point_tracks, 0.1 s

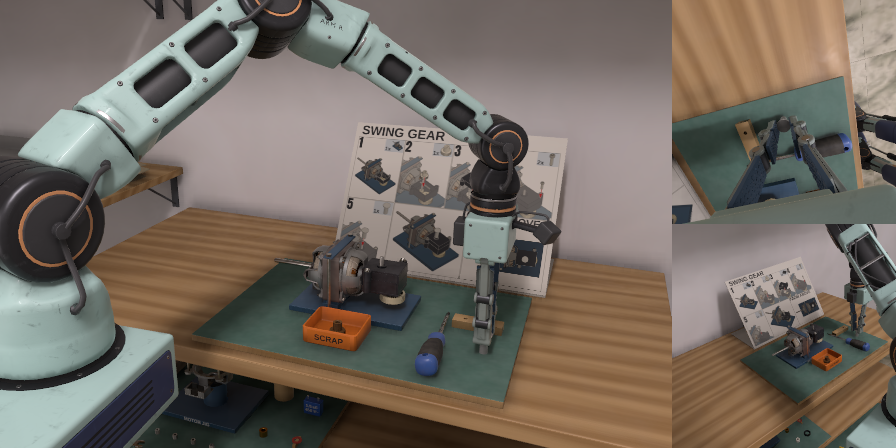R 222 153 987, 1 94 33, -37 31 -87, 20. Base. Camera 533, 0 -94 -34
0: (488.7, 250.4, 0.947)
1: (485.8, 319.3, 1.004)
2: (481.0, 331.3, 0.969)
base: (0.000, 0.000, 0.000)

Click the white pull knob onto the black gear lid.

0: (488.0, 247.6, 0.947)
1: (484.0, 319.4, 0.996)
2: (481.6, 325.5, 0.978)
